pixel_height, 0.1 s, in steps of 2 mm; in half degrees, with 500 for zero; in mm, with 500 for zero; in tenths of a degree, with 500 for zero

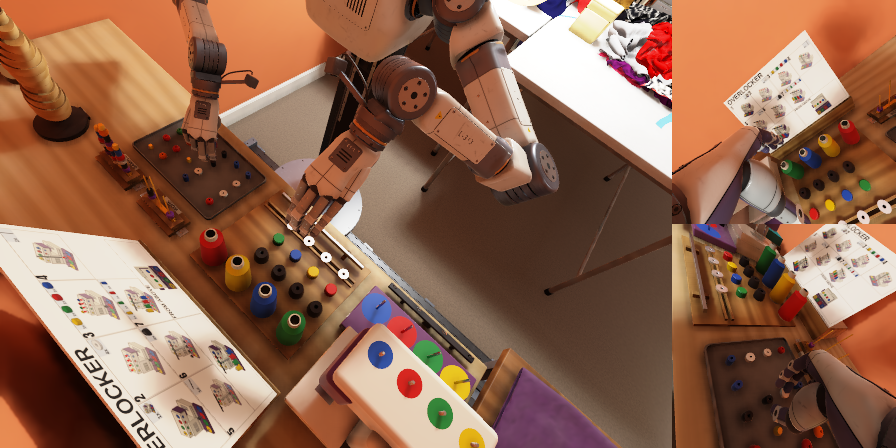R -165 728 605, 0 100 0, -4 0 -100, 22, tips 14 28 125, 23 65 126, 6 65 125, -10 41 66, -21 39 59. L 76 477 321, 0 100 0, 67 0 75, 96, tips 15 12 123, 21 -106 124, 4 -106 125, -13 -107 122, -28 -104 102. Base. Camera 1550, 19 85 50, 98 -22 0

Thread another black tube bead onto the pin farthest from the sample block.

R211152406500500500501t500500500m500501499r500500500l500500499 L316200537 B500500500
